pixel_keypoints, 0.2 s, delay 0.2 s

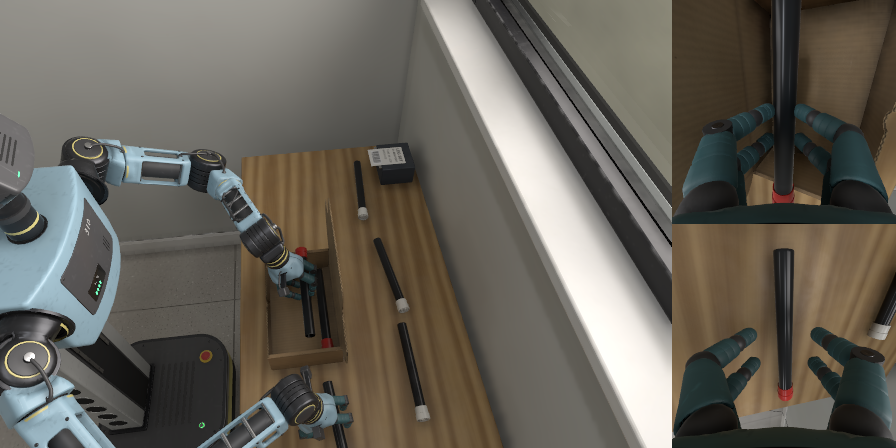R -15 434 986, 27 53 80, 93 -35 -9, 55, tips 19 -36 131, 19 35 131, -19 35 131, -19 -36 131. L -81 162 1128, 39 60 70, -92 32 23, 18, tips 19 17 130, 19 -17 130, -19 -17 130, -19 18 130. Base. Camera 1879, 0 -60 -80

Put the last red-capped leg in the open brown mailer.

R477779500477803501511785501t500500500i500501500m500501500r500500500 L445556500464596499471592502t500491497i500516494m500518492r500482493 B500500500
